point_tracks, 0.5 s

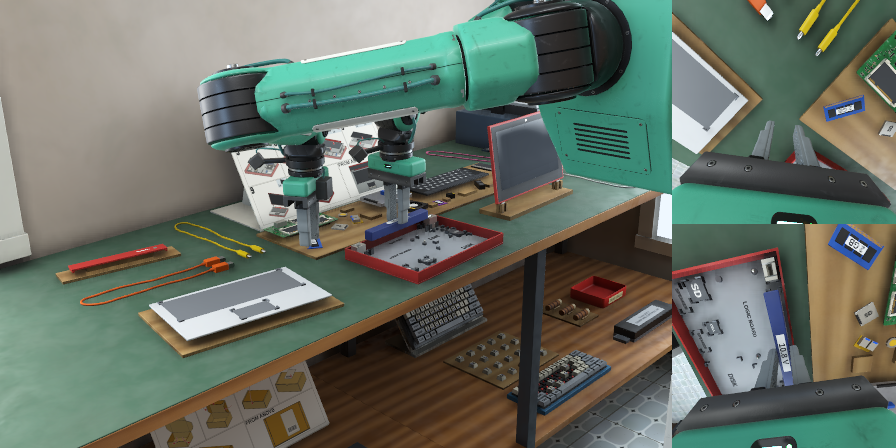R 121 -16 1593, 4 94 33, -70 -21 68, 18. L -49 22 1493, 4 94 33, 34 -32 88, 29. Base. Camera 582, -3 -94 -34
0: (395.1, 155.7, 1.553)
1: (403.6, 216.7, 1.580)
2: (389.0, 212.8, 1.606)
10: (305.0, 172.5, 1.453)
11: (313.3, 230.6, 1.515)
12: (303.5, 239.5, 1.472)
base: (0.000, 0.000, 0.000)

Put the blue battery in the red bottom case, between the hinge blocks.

0: (394.9, 165.7, 1.559)
1: (401.8, 226.0, 1.588)
2: (389.5, 222.4, 1.610)
10: (305.1, 172.4, 1.453)
11: (313.4, 230.6, 1.515)
12: (303.5, 239.5, 1.472)
